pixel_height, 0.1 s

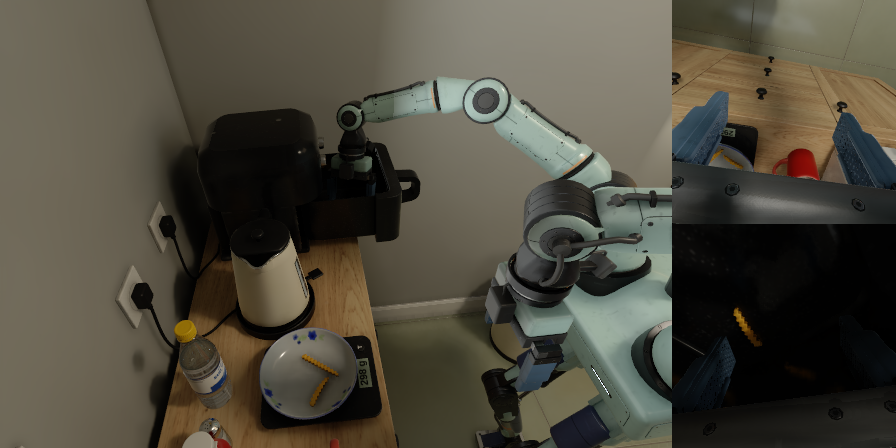R 0 642 847, -7 96 -26, 93 -3 -36, 94. L 209 495 311, 0 100 0, 9 0 -100, 94. Camera 739, -4 64 76, 100 6 0

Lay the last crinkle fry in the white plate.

R349203093500499501500 L510346244
